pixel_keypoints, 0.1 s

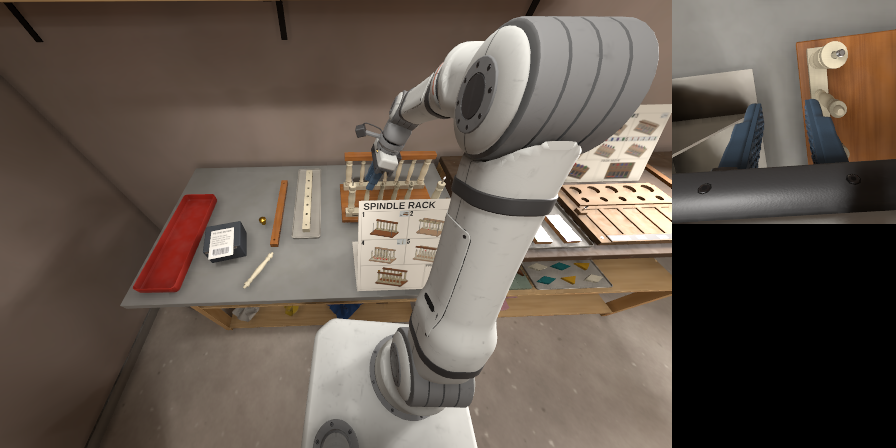R 104 -131 691, -28 59 75, 0 -79 62, 32. Base. Camera 706, 0 -62 -79

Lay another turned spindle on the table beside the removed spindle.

R576380513549433510550417510
